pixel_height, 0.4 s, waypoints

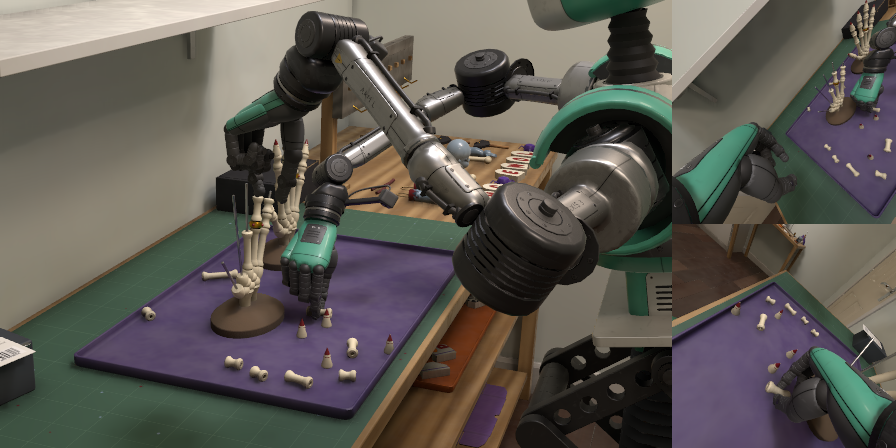R -14 624 1482, 0 100 0, -31 0 -95, 0, tips 15 36 124, 17 56 126, 7 44 68, -10 40 60, -21 40 55. L -71 340 1179, 0 100 1, 77 0 -63, 10, tips 15 -29 125, 15 -65 126, 6 -43 74, -10 -41 66, -22 -39 60. Base. Camera 644, 1 31 95, 100 -3 0

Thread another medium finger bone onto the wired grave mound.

R314296040503498505500t502509497i501493498m500500495r499502496l500501497 L269187304500500500501t500500500i500500500m500500499r500501500l501500500 B500500500
